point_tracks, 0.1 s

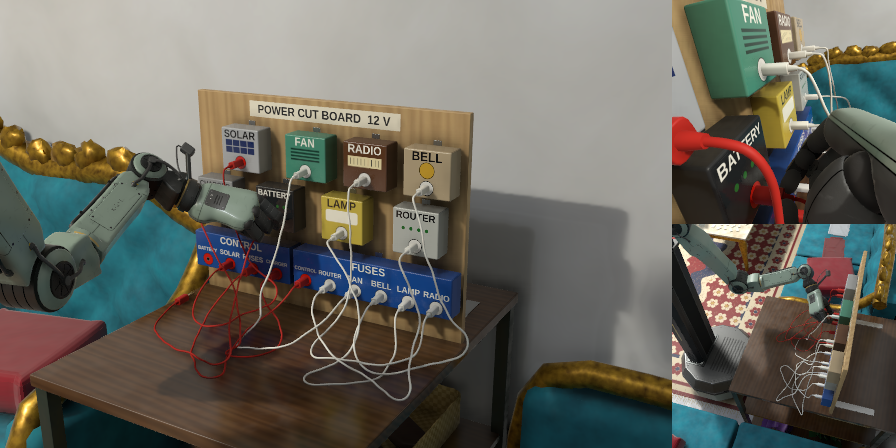R -136 9 1620, 49 49 72, 82 2 -57, 0, tips 19 44 129, 24 70 132, 8 54 76, -13 51 67. Base. Camera 694, -1 -95 -31
0: (231.5, 196.8, 1.533)
1: (262.7, 227.5, 1.626)
2: (270.5, 227.8, 1.615)
3: (0.019, 0.044, 0.129)
4: (0.024, 0.070, 0.132)
5: (0.008, 0.054, 0.076)
6: (-0.013, 0.051, 0.067)
base: (0.000, 0.000, 0.000)

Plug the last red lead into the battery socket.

0: (231.7, 196.8, 1.533)
1: (262.7, 227.6, 1.626)
2: (270.5, 227.9, 1.615)
3: (0.022, 0.048, 0.126)
4: (0.025, 0.065, 0.128)
5: (0.008, 0.054, 0.083)
6: (-0.013, 0.048, 0.075)
